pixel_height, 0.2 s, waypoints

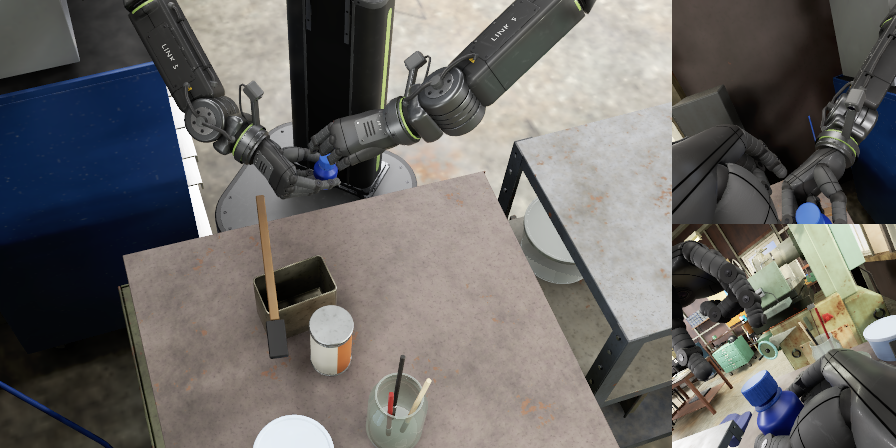R 3 1043 796, 95 28 10, 10 -2 -99, 12, tips 16 21 104, 15 53 105, 5 39 51, -8 36 47, -19 35 42. L 6 965 789, -34 88 32, 90 21 37, 33, tips 13 -8 105, 13 -70 105, 5 -37 63, -8 -34 55, -18 -33 50. Camera 1349, 1 83 56, 100 -1 0

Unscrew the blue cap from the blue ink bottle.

R331174306500500500488t497522492i501487496m500499501r500500501l500500500 L338145385516488511500t500500500i500500500m500500500l500500500
